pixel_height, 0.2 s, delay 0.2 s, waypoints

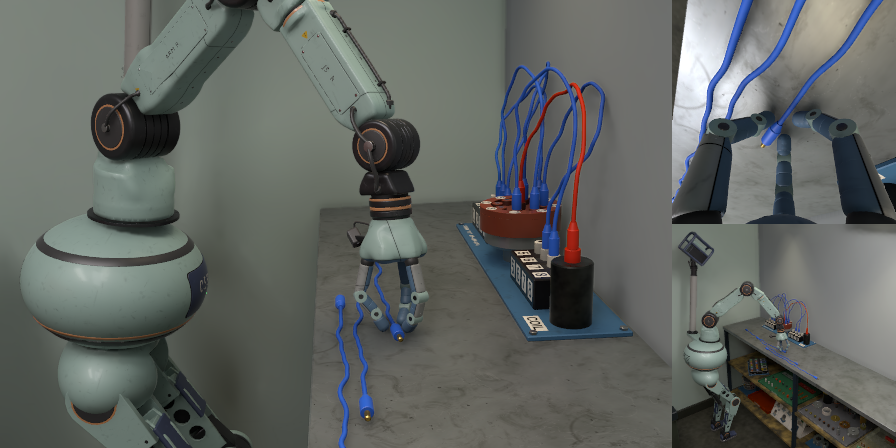R 69 416 1029, 2 99 -14, 99 -1 11, 25, tips 0 -21 146, 17 10 146, -18 10 146. Base. Camera 432, -1 25 97, 100 5 0

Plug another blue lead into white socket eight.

R397322012500500500493t500505500i498499501m504498500 B500499500
